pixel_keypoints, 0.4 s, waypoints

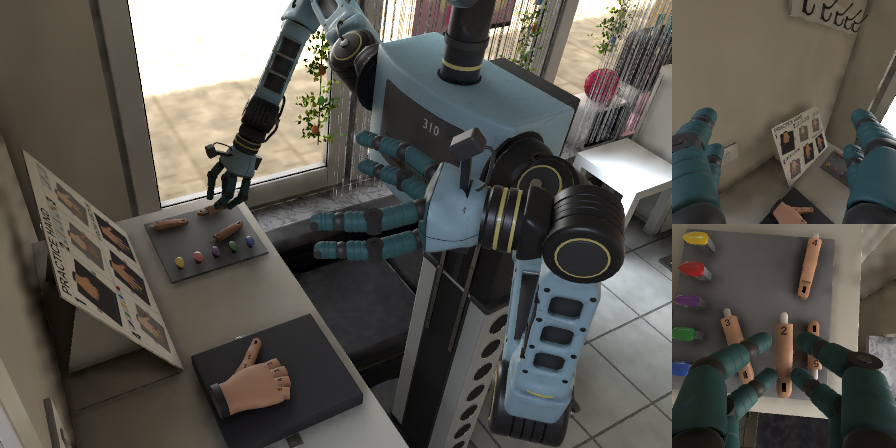R -262 -56 1372, -45 83 34, -56 -55 62, 21, tips 19 -18 132, 19 19 131, -19 14 130, -19 -14 130. L 13 -32 596, -94 -18 29, 34 -66 67, 112, tips 19 66 131, 19 -66 131, -19 -66 131, -19 66 131. Base. Camera 1804, 6 -77 -63

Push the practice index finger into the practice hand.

R406384490389460489381445492t500500500i500500500m500492497r500508497 L632484500 B500500500
